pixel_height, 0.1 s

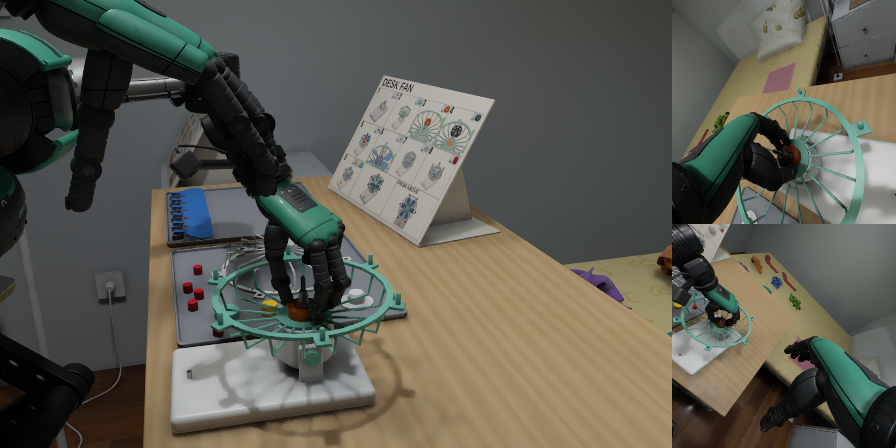R -114 120 410, 0 100 0, 92 0 40, 96, tips 15 -12 123, 21 106 124, 4 106 125, -13 107 122, -28 104 102. L -41 333 651, -1 100 0, -83 -1 55, 29, tips 16 -25 124, 23 -68 125, 5 -69 125, -9 -40 59, -21 -39 53. Base. Camera 442, 0 34 94, 100 1 0

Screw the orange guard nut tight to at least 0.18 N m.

R170183322t500500500i500500500r500500500 L302300107500528500478t501473491i498513496m500515494r500499499l500499499 B500500500
